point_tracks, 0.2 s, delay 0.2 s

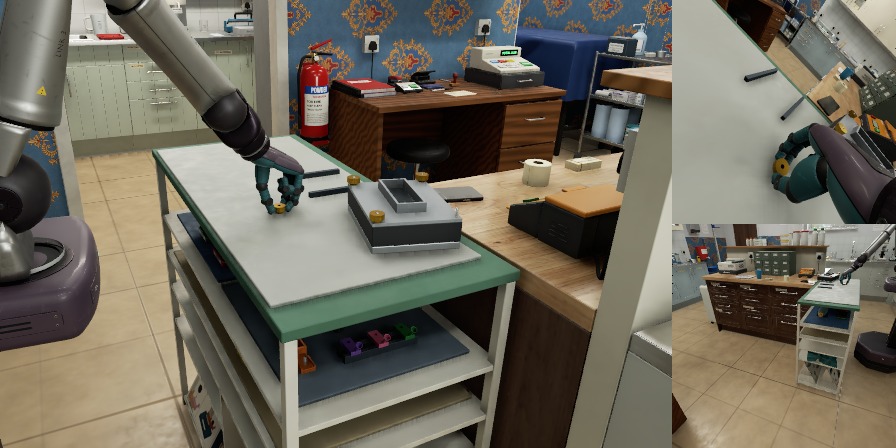R -113 -36 1116, -1 92 40, 77 -24 59, 17, tips 16 32 124, 24 64 125, 7 64 125, -10 40 60, -21 39 54. Base. Camera 1294, 2 -92 -40
0: (275.5, 144.8, 1.068)
1: (269.2, 206.7, 1.105)
2: (284.9, 202.4, 1.127)
3: (0.016, 0.032, 0.124)
4: (0.024, 0.064, 0.125)
5: (0.007, 0.064, 0.125)
6: (-0.010, 0.040, 0.060)
7: (-0.021, 0.039, 0.054)
base: (0.000, 0.000, 0.000)

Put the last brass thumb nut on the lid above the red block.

0: (275.4, 130.4, 1.058)
1: (272.4, 192.4, 1.099)
2: (281.7, 190.1, 1.112)
3: (0.017, 0.049, 0.118)
4: (0.022, 0.056, 0.122)
5: (0.005, 0.056, 0.122)
6: (-0.010, 0.041, 0.057)
7: (-0.021, 0.040, 0.052)
